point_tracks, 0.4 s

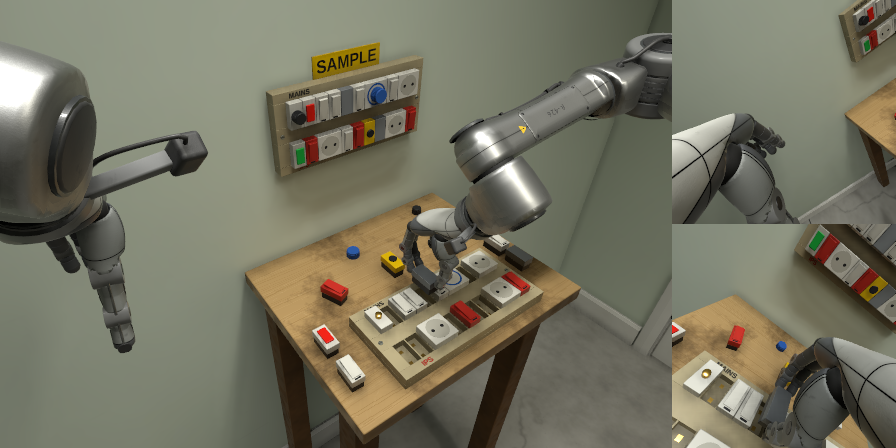R 151 81 759, 2 80 60, -56 -49 67, 40, tips 14 21 134, 26 77 136, 6 77 135, -11 47 60. L -202 59 413, 3 80 60, 56 48 -67, 104, tips 9 10 133, 25 -112 135, 6 -113 135, -11 -113 131. Base. Camera 605, -2 -80 -60
0: (433.0, 213.2, 0.687)
1: (437.7, 281.4, 0.739)
2: (413.1, 261.3, 0.779)
3: (0.014, 0.021, 0.134)
4: (0.026, 0.077, 0.136)
5: (0.006, 0.077, 0.135)
6: (-0.011, 0.047, 0.060)
10: (62.8, 174.6, 0.341)
11: (130.8, 331.8, 0.372)
12: (99.6, 252.3, 0.455)
13: (0.009, 0.010, 0.133)
14: (0.025, -0.112, 0.135)
15: (0.006, -0.113, 0.135)
16: (-0.011, -0.113, 0.131)
base: (0.000, 0.000, 0.000)

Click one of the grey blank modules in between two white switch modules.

0: (432.8, 214.8, 0.687)
1: (434.7, 280.3, 0.744)
2: (416.1, 265.2, 0.775)
3: (0.016, 0.055, 0.124)
4: (0.024, 0.059, 0.131)
5: (0.006, 0.061, 0.129)
6: (-0.011, 0.046, 0.060)
10: (63.0, 174.6, 0.341)
11: (130.8, 331.8, 0.372)
12: (99.6, 252.2, 0.455)
